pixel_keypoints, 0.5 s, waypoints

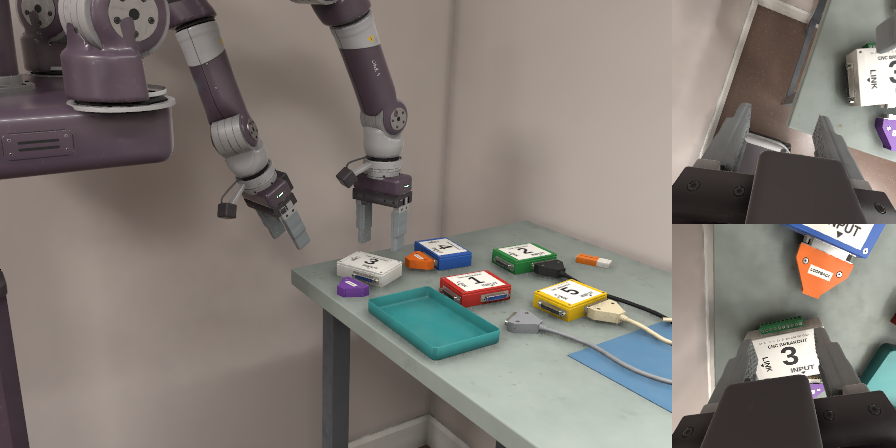R 81 28 1223, 0 95 33, 80 20 -57, 60. L -86 20 1243, 36 75 56, 64 23 -73, 66. Camera 471, 1 -95 -31

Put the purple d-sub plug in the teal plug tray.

R518442419499535431536557410 L425439500
